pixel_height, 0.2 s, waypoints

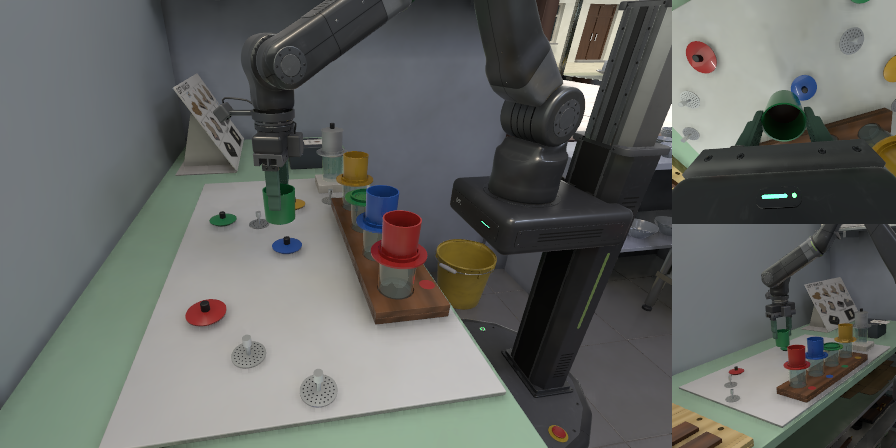R -100 262 613, 0 100 0, 9 0 100, 56. Base. Camera 409, 0 46 89, 100 -1 0

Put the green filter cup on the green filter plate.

R325177164501501501490 B500499500
